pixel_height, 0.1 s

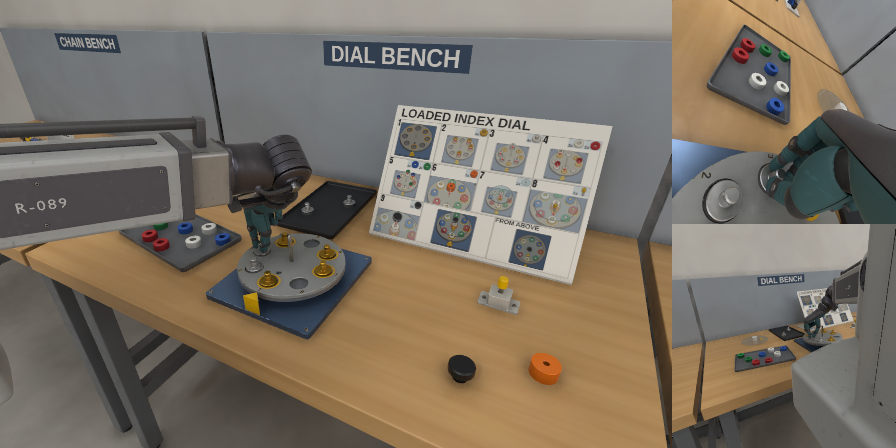R -157 429 680, 0 100 0, -53 0 85, 0, tips 18 41 122, 24 61 123, 6 51 121, -8 28 65, -17 31 57. Base. Camera 494, -1 50 87, 100 3 0

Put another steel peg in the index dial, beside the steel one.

R261243065500500500502t500500500i500500500m500501500r500500500l501500500 B500500500
